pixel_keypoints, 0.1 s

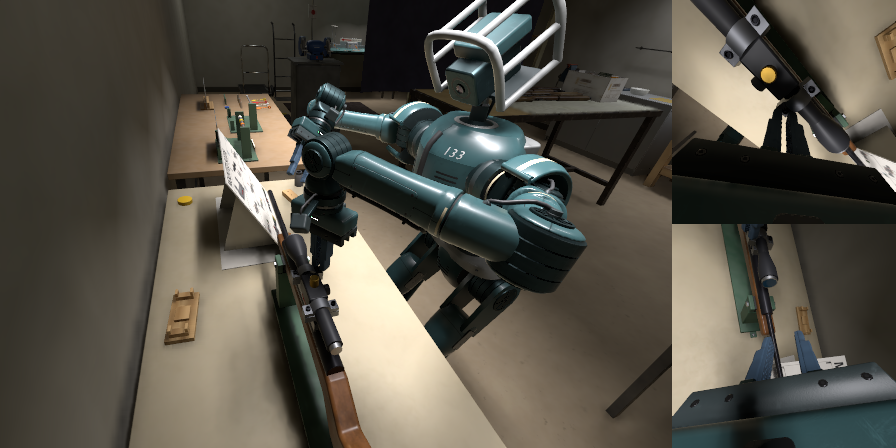R -88 -117 771, -36 92 -18, -73 -39 -56, 30. L -28 70 611, -7 83 55, -80 -37 47, 8. Base. Camera 629, 7 -83 -55

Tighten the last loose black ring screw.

R480359500 L487472497481551497488560497 B500500500
